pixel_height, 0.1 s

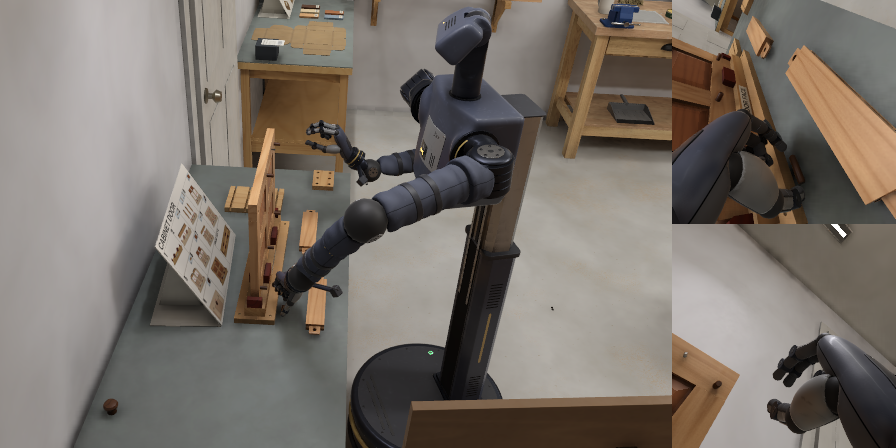R -33 940 1833, -100 -5 3, 5 -100 0, 22, tips 15 29 124, 24 65 125, 6 65 125, -10 40 66, -22 39 60. L -82 1240 1406, -34 94 1, -3 0 -100, 30, tips 15 -16 124, 15 -77 125, 6 -44 74, -10 -40 66, -21 -39 60. Base. Camera 1268, 3 56 82, 100 -5 0

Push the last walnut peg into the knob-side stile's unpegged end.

R309136328500500500501t500499500i500501500m500500500r500500500l500500500 L283305020500500500500t500500500m500501500r500500500l500500500 B500500500
